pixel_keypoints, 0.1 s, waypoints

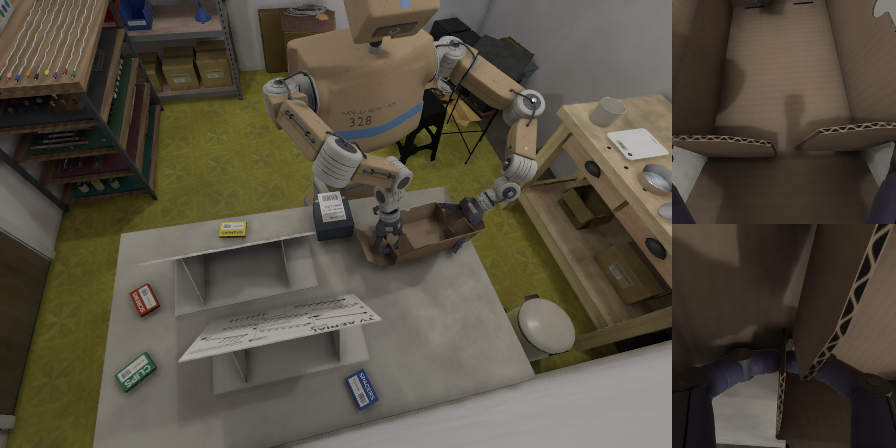R 176 91 1077, 10 77 63, 91 -33 26, 0, tips 0 -8 129, 0 6 130. L 357 16 1120, -74 53 41, -30 -81 51, 126, tips 0 87 138, 0 -92 136. Base. Camera 973, 6 -52 -85

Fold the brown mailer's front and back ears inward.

R552498504547543503556537506t500512494i500476478 L635478498593482498614533498t500497502i500500500 B500500500
